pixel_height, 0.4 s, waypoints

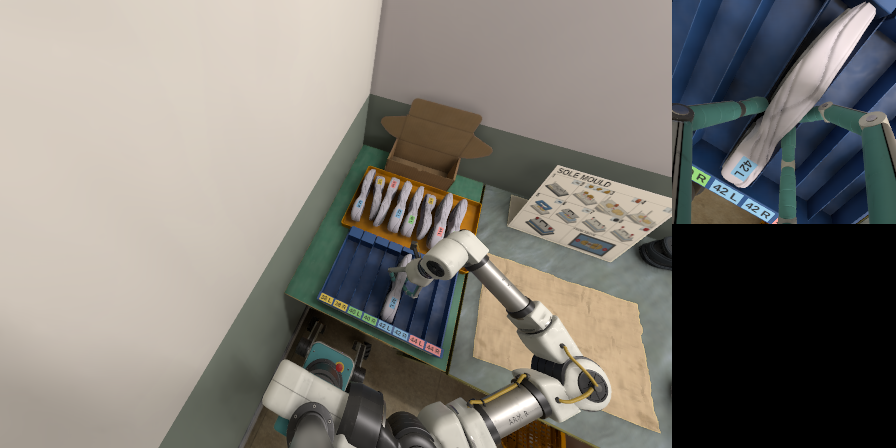R 229 822 166, -11 99 2, 93 11 -36, 21, tips 0 -25 199, 8 11 196, -8 10 196. Base. Camera 905, -1 90 44, 100 1 0

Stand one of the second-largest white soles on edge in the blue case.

R400281085500500500509t500494500i507503501m494503501 B500500500
